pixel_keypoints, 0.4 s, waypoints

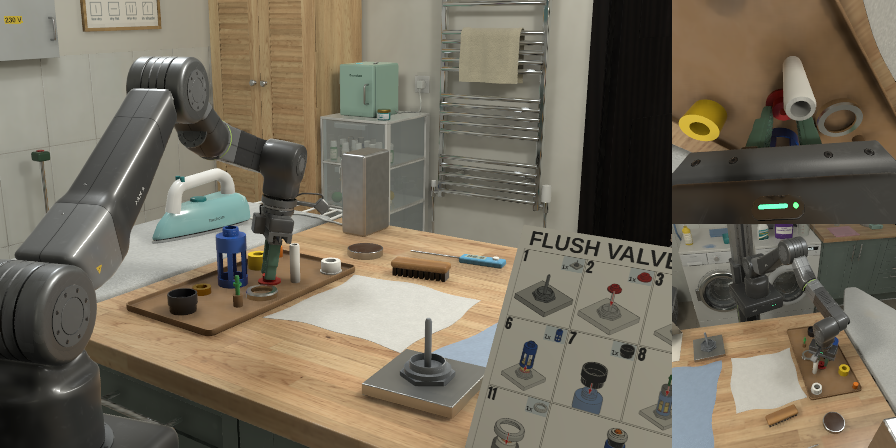R -134 93 1607, -16 96 21, 26 25 -93, 27. Base. Camera 1395, -1 -97 -26

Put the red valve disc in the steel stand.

R442431483431515482436523485 B500500500
